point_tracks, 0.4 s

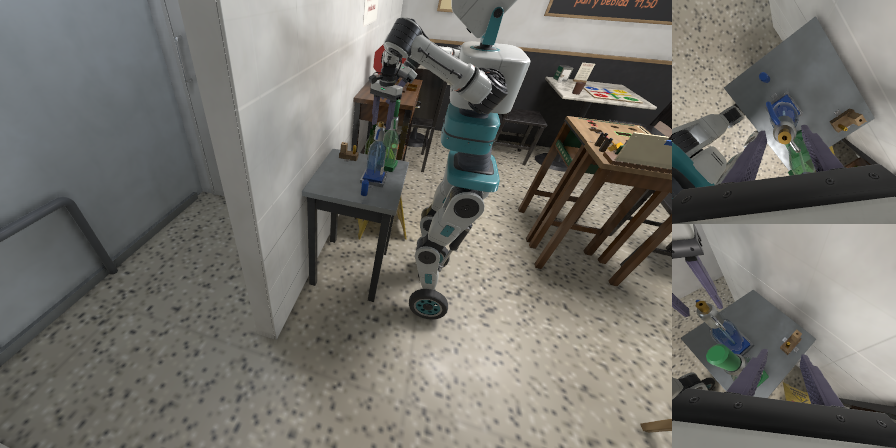R 246 -619 1492, -59 72 38, -30 -62 72, 60. L 201 -443 1337, -4 77 64, -72 -47 52, 64. Base. Camera 1496, 4 -77 -64
0: (401.0, 75.8, 1.447)
1: (388.2, 100.3, 1.463)
2: (381.4, 95.1, 1.521)
10: (384.3, 94.8, 1.260)
11: (372.9, 120.1, 1.358)
12: (388.0, 125.8, 1.315)
base: (0.000, 0.000, 0.000)

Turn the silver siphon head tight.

0: (400.9, 75.8, 1.447)
1: (388.1, 100.3, 1.463)
2: (381.4, 95.0, 1.521)
10: (382.7, 104.5, 1.285)
11: (374.5, 130.3, 1.370)
12: (383.4, 132.7, 1.354)
